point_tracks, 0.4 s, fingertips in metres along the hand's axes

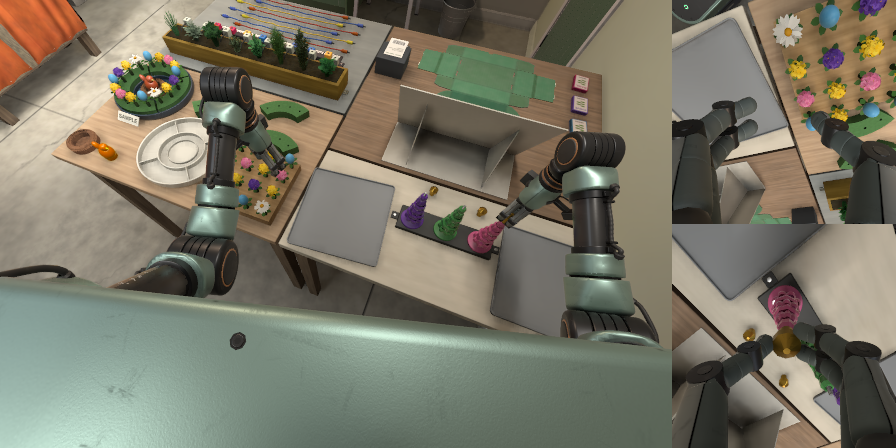R 438 -22 703, 0 44 90, -81 53 -25, 18, tips 0 -17 145, 12 16 146, -12 18 146. L -177 -160 729, 8 36 93, -74 -60 30, 50, tips 0 34 146, 12 -33 147, -12 -33 147. Base. Camera 815, 0 -44 -90
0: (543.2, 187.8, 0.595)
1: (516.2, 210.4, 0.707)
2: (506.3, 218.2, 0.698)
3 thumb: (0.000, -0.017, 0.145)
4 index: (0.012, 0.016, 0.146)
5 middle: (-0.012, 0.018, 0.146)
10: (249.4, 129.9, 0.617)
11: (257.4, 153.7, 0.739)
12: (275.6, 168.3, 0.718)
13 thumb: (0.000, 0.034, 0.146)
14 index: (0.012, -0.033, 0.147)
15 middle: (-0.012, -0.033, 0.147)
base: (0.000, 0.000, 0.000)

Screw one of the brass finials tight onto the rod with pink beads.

0: (543.3, 188.4, 0.594)
1: (516.2, 216.1, 0.701)
2: (506.5, 213.7, 0.704)
3 thumb: (0.000, -0.002, 0.139)
4 index: (0.012, 0.006, 0.143)
5 middle: (-0.012, 0.006, 0.142)
10: (249.1, 130.0, 0.617)
11: (257.2, 153.8, 0.739)
12: (275.4, 168.4, 0.718)
14 index: (0.012, -0.032, 0.147)
15 middle: (-0.012, -0.032, 0.146)
